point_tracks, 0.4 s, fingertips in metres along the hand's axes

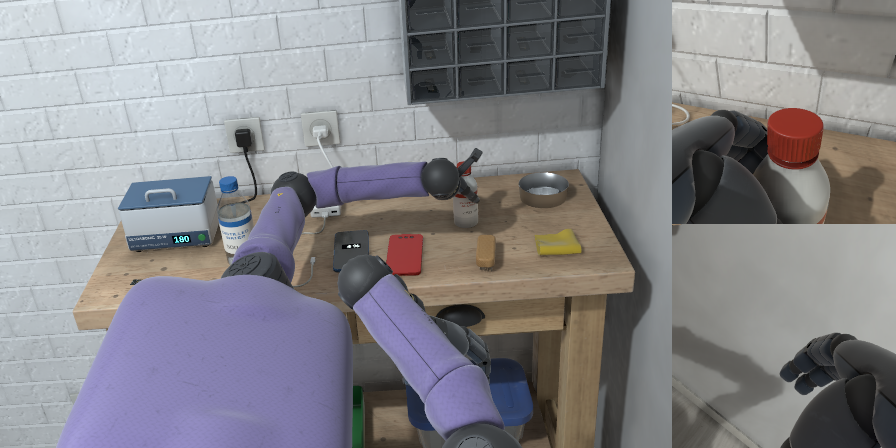R 153 211 1081, 10 86 50, 99 -7 -8, 83, tips 17 -11 104, 26 92 107, 7 92 107. L 271 -66 1642, 65 41 63, 51 38 -77, 43, tips 17 -8 106, 26 -67 106, 7 -67 106. Camera 864, -11 -86 -50
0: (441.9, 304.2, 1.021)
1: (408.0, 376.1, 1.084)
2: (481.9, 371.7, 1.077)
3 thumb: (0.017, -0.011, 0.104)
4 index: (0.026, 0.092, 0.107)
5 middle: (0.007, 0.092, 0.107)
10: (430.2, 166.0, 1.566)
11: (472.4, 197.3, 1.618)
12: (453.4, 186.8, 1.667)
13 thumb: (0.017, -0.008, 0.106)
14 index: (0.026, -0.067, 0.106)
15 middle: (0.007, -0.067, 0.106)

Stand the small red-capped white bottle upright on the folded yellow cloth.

0: (441.8, 304.2, 1.021)
1: (407.9, 376.0, 1.084)
2: (481.7, 371.6, 1.077)
10: (430.8, 158.9, 1.556)
11: (471.0, 189.5, 1.613)
12: (456.4, 181.5, 1.651)
13 thumb: (0.017, -0.027, 0.104)
14 index: (0.026, -0.055, 0.103)
15 middle: (0.007, -0.061, 0.105)
